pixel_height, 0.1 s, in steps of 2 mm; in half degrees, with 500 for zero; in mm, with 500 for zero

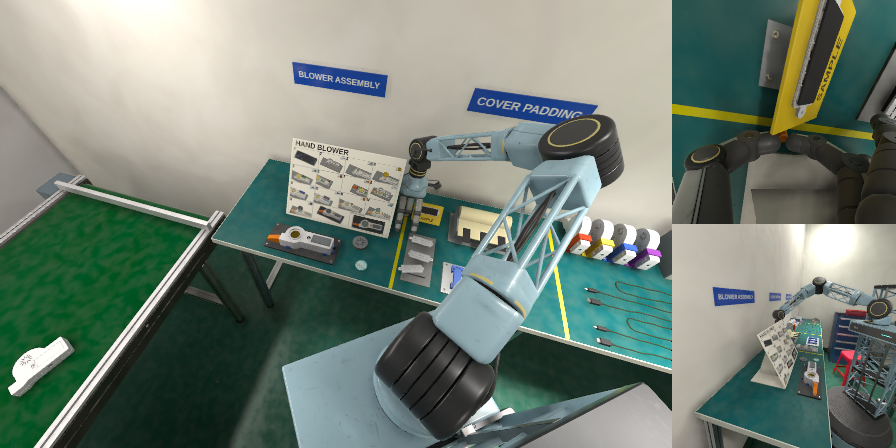R 275 880 774, -10 99 -12, -13 -13 -98, 5, tips 0 -16 158, 30 114 165, 0 12 160, -30 113 167. Camera 1714, 0 78 62, 100 0 0

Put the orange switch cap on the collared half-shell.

R403208420500500500495t500504498i500498501m500494497r500500500
